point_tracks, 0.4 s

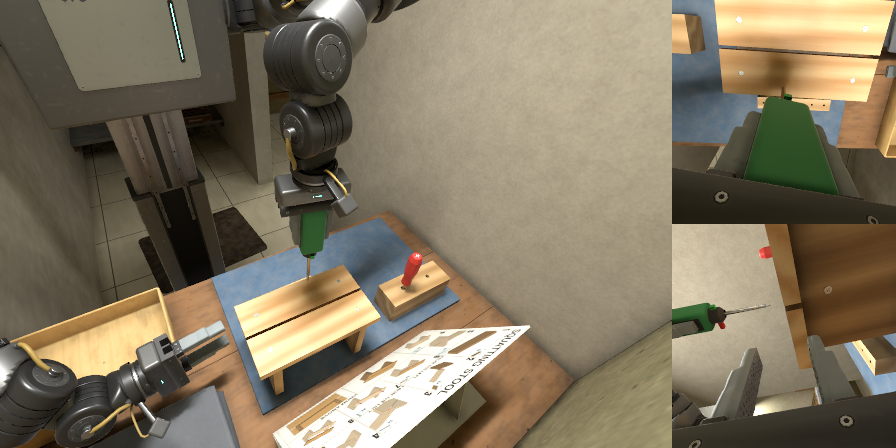R -217 208 579, 79 -36 50, -9 73 67, 42. L -45 17 554, -9 71 70, -94 18 -30, 42. Base. Camera 723, 9 -73 -68
0: (148.4, 373.7, 0.520)
1: (215.6, 326.4, 0.559)
2: (221.0, 342.6, 0.600)
10: (312.3, 178.3, 0.470)
11: (292.5, 236.1, 0.545)
12: (325.9, 229.6, 0.564)
base: (0.000, 0.000, 0.000)

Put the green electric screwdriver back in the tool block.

0: (140.5, 374.9, 0.510)
1: (209.2, 326.5, 0.549)
2: (215.3, 343.0, 0.591)
10: (368.2, 168.1, 0.521)
11: (345.8, 221.3, 0.599)
12: (369.8, 215.9, 0.615)
